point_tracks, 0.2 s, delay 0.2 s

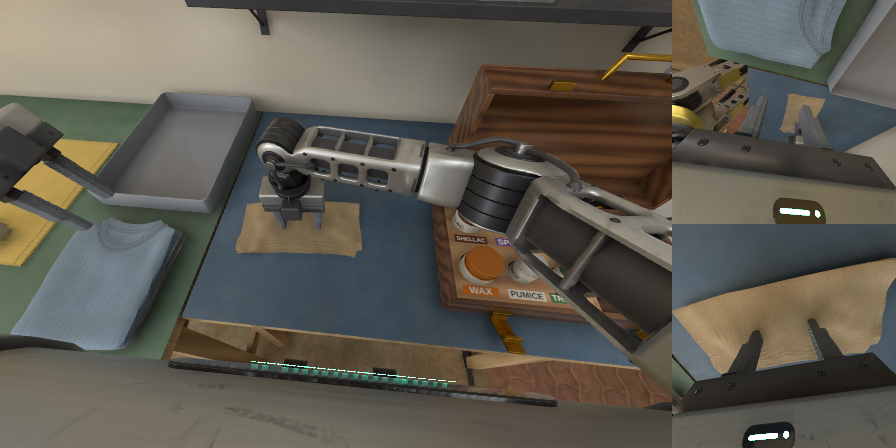R -75 -2 552, 0 53 85, 100 2 -2, 63. L -342 -25 362, 34 53 78, 9 -84 53, 45. Base. Head 5 58. Camera 483, 0 -53 -85
0: (291.3, 185.1, 0.451)
1: (280.2, 221.8, 0.553)
2: (319.1, 222.6, 0.552)
10: (-36.0, 137.8, 0.269)
11: (102.4, 187.1, 0.379)
12: (74.6, 224.9, 0.345)
base: (0.000, 0.000, 0.000)
head: (0.087, 1.011)

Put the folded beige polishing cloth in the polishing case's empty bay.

0: (291.7, 187.7, 0.457)
1: (281.3, 223.7, 0.559)
2: (318.4, 224.2, 0.558)
10: (-35.9, 137.9, 0.269)
11: (102.5, 187.2, 0.379)
12: (74.8, 224.9, 0.345)
